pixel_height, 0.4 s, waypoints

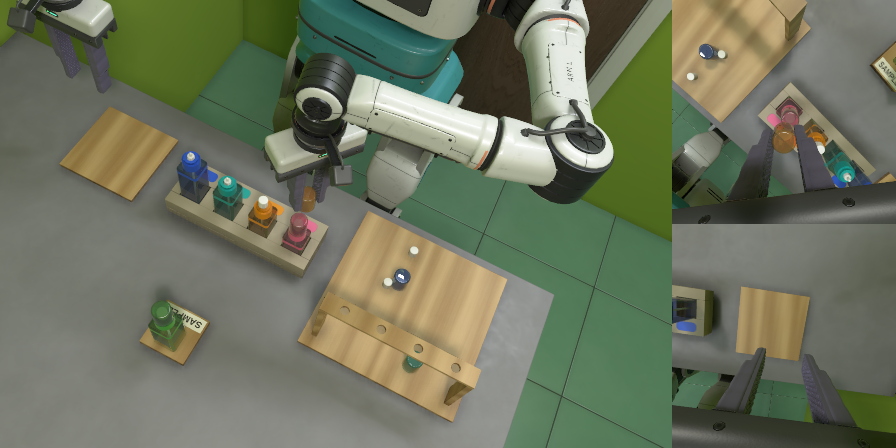R -290 820 666, 0 100 0, -90 0 44, 47. L 63 828 475, 1 100 0, -89 1 -46, 27. Base. Camera 1008, 11 88 46, 99 -13 0

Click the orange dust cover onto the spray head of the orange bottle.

R087074188 L267177197500500501490 B500500500
